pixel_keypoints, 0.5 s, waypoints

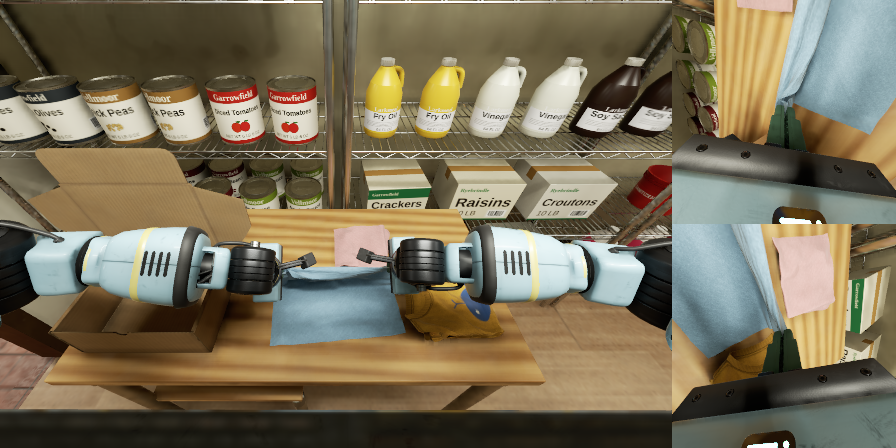R 135 105 624, -2 21 98, -3 -98 21, 2. L -137 117 614, -2 21 98, 3 98 -21, 2. Base. Head 0 44. Camera 1439, 0 -72 -69

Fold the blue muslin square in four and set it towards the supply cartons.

R571574508556588502555578502 L431593491443608484443589491 B500500500 E500497
